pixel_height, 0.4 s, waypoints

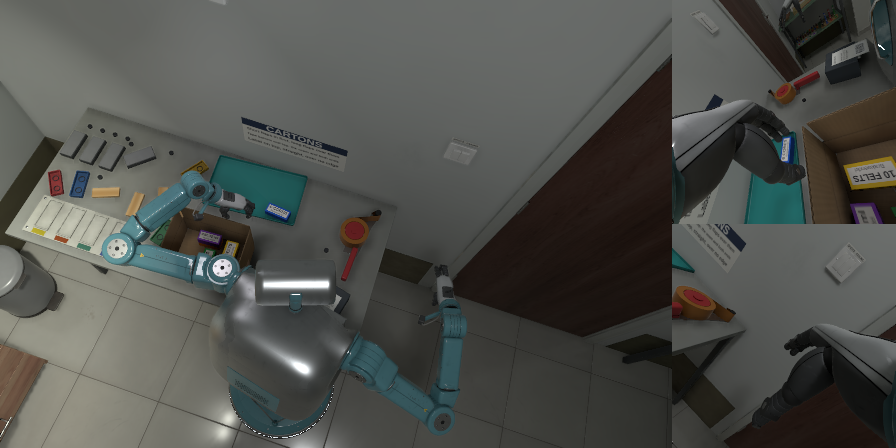R 464 1566 479, 4 94 34, 10 -34 93, 96, tips 15 -12 123, 21 106 124, 4 106 126. L -208 1538 701, 2 100 -3, -99 1 -14, 52, tips 15 -13 125, 22 -81 126, 4 -80 126. Base. Camera 1758, 7 91 40, 100 -8 0

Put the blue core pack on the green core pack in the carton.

R435285192t500500501i500499500m500500500 L254204177488450500501t500500500i500501500m500500500 B500500500
